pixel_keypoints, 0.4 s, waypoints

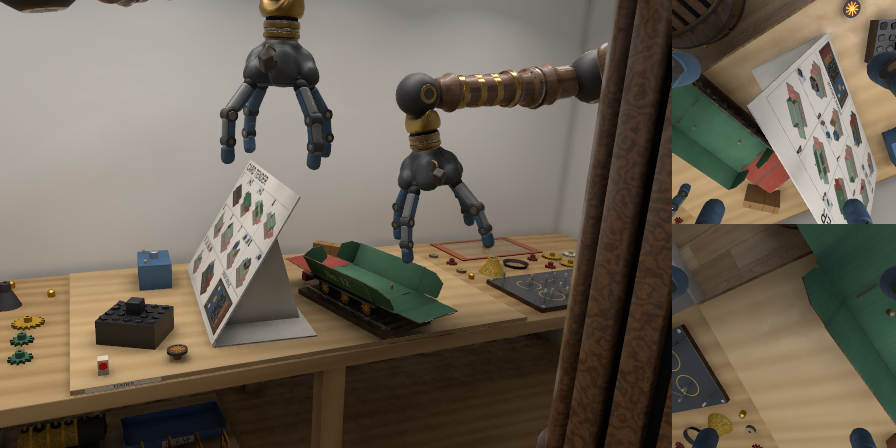R 210 23 1161, 20 94 26, -70 -5 71, 195, tips 0 -107 179, 107 0 179, 0 107 179, -107 0 179. L -97 -125 985, -5 97 25, -78 12 -62, 174, tips 0 97 179, 97 0 179, 0 -97 179, -97 0 179. Base. Camera 479, 5 -97 -25

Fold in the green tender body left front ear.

R633441461701525470592537439t500499500i499500500m500500500r500500500 L444282500390394498488386502t500501500i500500500m500500500r499500500 B500500500
